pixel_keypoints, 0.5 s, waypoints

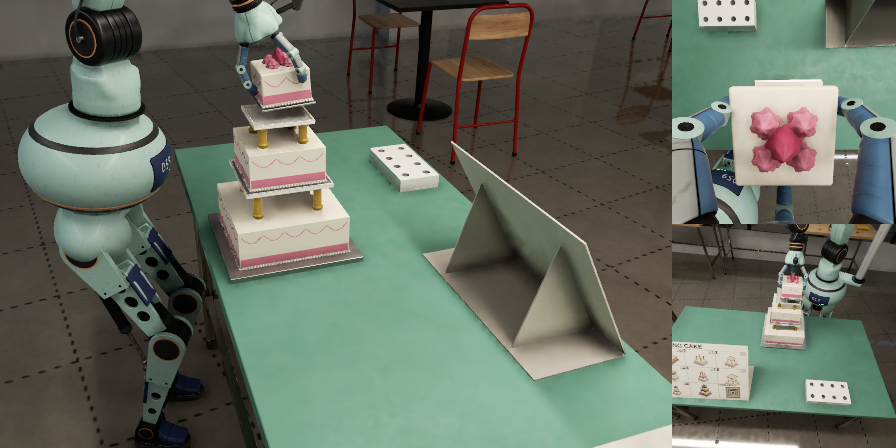R -114 -303 1337, 34 74 57, -17 65 -74, 108, tips 0 -64 147, 54 31 147, -51 30 148. Base. Camera 779, 1 -87 -50

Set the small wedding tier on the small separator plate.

R415201490446262487432304495t500528498i465472493m532482495
